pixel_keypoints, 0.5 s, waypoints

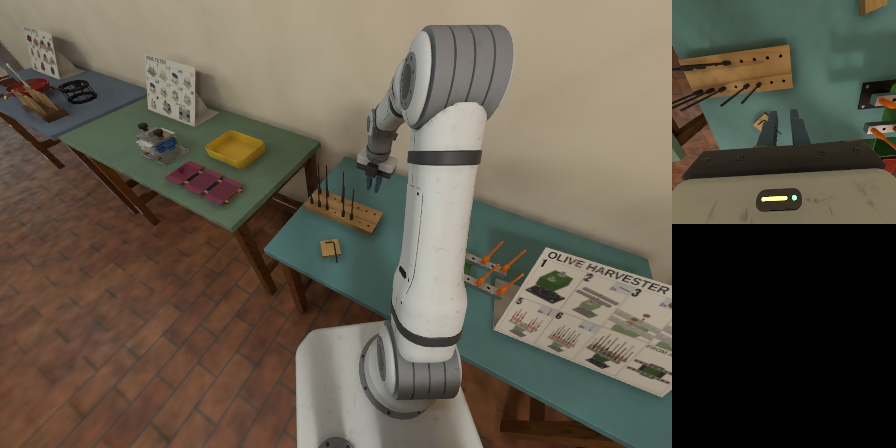R 123 -122 808, 1 62 79, 87 38 -32, 18. Base. Camera 808, 0 -62 -79

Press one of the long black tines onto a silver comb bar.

R519396568512436562523442559 B500500500
